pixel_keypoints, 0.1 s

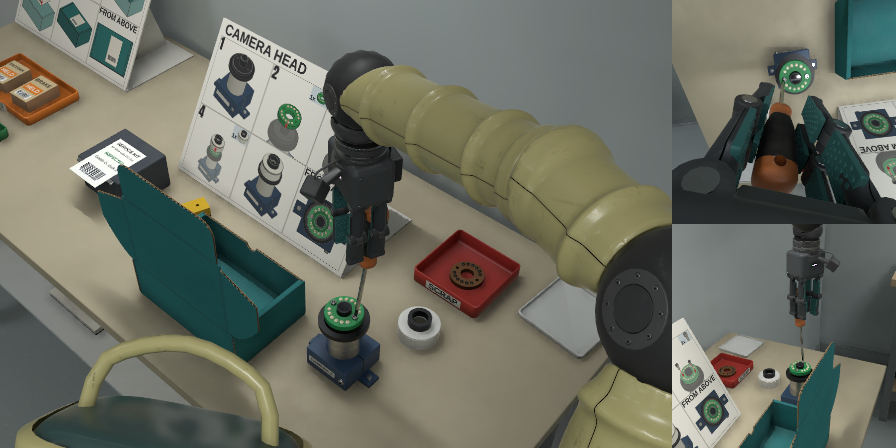R 29 18 1080, 0 71 70, -39 -64 66, 30. Camera 1832, 1 -72 -70

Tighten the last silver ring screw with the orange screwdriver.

R523416499533531506507510492
